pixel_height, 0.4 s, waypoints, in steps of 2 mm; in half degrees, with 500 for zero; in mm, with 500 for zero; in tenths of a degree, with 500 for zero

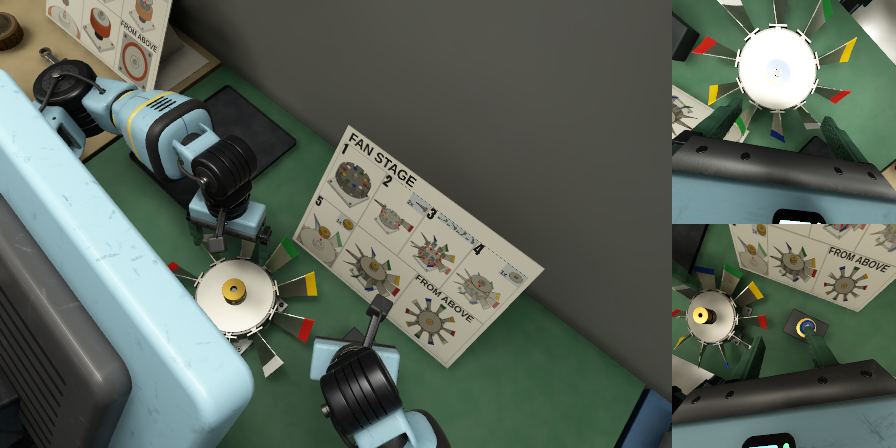R 84 736 167, 5 89 45, 99 0 -11, 56. L -118 797 344, -5 98 -18, -96 0 28, 110. Base. Camera 1828, 8 89 45, 100 -9 0

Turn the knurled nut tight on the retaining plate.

R349343546 L231233516490441500500 B500500500
